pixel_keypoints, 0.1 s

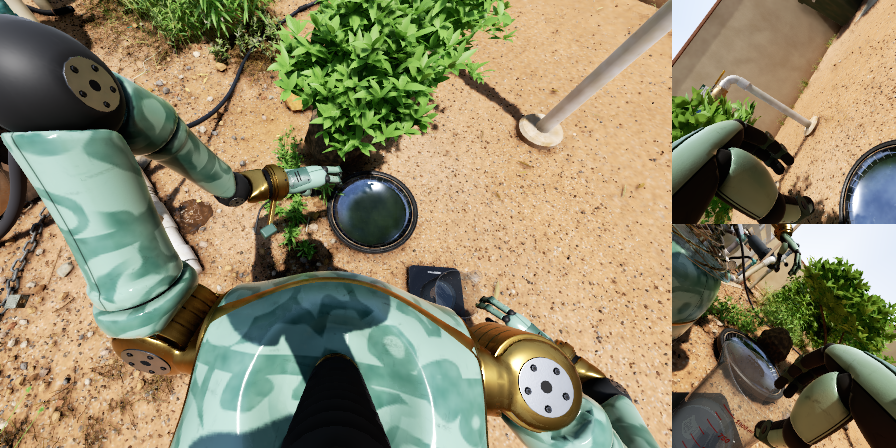R 360 214 538, -25 -2 97, -51 -85 -15, 35, tips 13 16 104, 18 63 105, 4 64 105. L -20 -81 493, 34 3 94, -85 43 30, 35, tips 13 -16 104, 18 -63 106, 3 -63 105. Camera 765, 0 -36 -93

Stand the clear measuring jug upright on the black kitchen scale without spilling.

R727691430667660448657629444t500500500i500500500m500499500 L464424500479453502502434498t500500500i500500500m500500500
